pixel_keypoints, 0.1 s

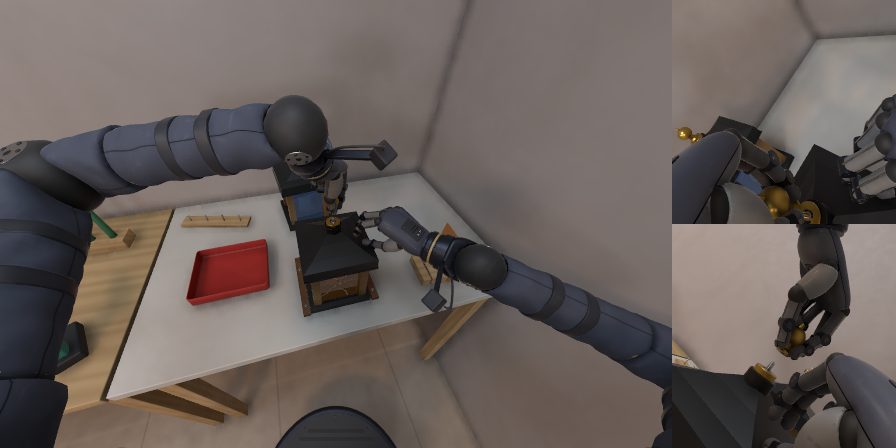R 61 27 504, -54 18 82, -54 -82 -18, 13, tips 15 32 125, 23 60 125, 7 60 125, -10 40 66, -21 39 60. L -3 -36 468, 0 71 70, -26 68 -69, 7, tips 16 -35 123, 23 -56 124, 6 -60 125, -10 -41 59, -22 -40 53. Base. Head 0 45. Camera 590, 0 -71 -70

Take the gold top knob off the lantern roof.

R568505507531530507521506504t502490502i500500500m500500500r500500500l501500500 L496388508496474512498465501t501485495i499505498m499509496r500500504l501500503 E500500
